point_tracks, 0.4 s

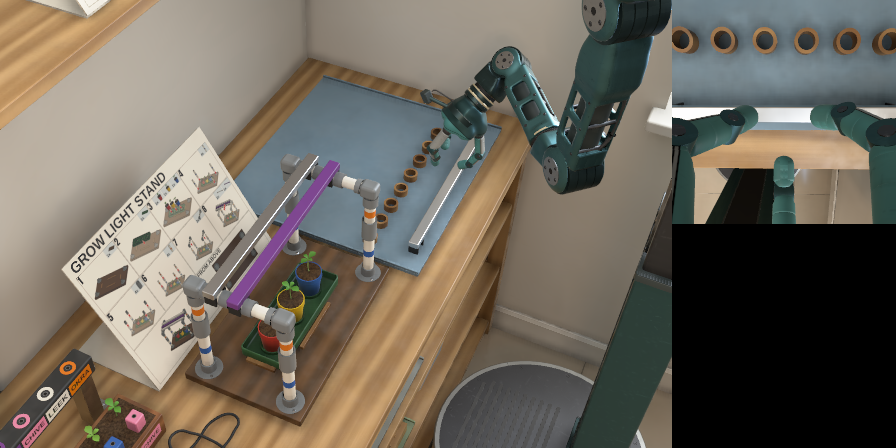R 240 -146 1820, -21 61 76, 82 -32 48, 49, tips 0 -33 152, 29 17 153, -29 17 153. Base. Camera 1327, 0 -70 -71
0: (465.2, 114.9, 1.728)
1: (434.7, 159.2, 1.803)
2: (459.2, 150.1, 1.836)
3: (0.000, -0.033, 0.152)
4: (0.029, 0.017, 0.153)
5: (-0.029, 0.017, 0.153)
base: (0.000, 0.000, 0.000)

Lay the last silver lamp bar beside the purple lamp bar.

0: (464.5, 118.0, 1.733)
1: (434.2, 162.1, 1.808)
2: (458.9, 152.8, 1.841)
4: (0.029, 0.016, 0.152)
